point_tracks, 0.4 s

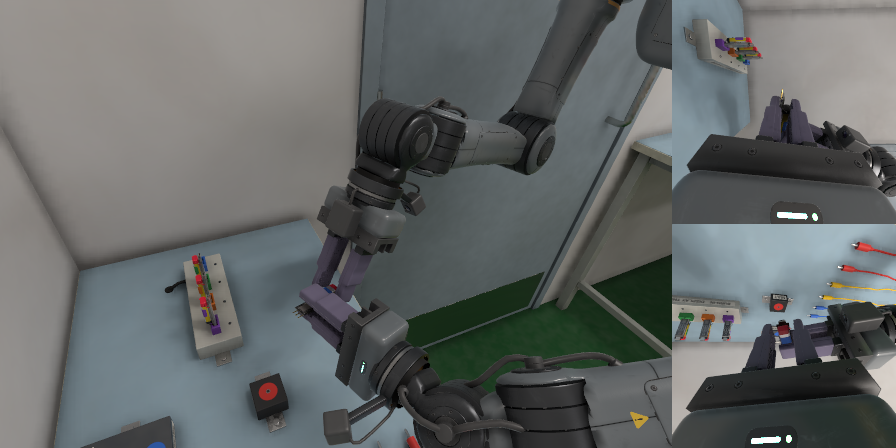R -4 81 504, -36 90 25, 71 43 -56, 28. L -30 99 484, -70 -44 56, 15 -86 -48, 14. Base. Camera 547, 2 -79 -61
0: (366.9, 201.1, 0.474)
1: (319.9, 275.3, 0.517)
2: (345.4, 294.5, 0.490)
10: (385.6, 362.1, 0.417)
11: (313.3, 290.7, 0.476)
12: (309.9, 311.5, 0.493)
base: (0.000, 0.000, 0.000)

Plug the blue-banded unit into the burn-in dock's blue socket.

0: (367.5, 195.4, 0.469)
1: (319.9, 270.8, 0.512)
2: (345.8, 289.9, 0.485)
10: (386.0, 361.8, 0.418)
11: (311.0, 293.6, 0.475)
12: (312.2, 308.7, 0.494)
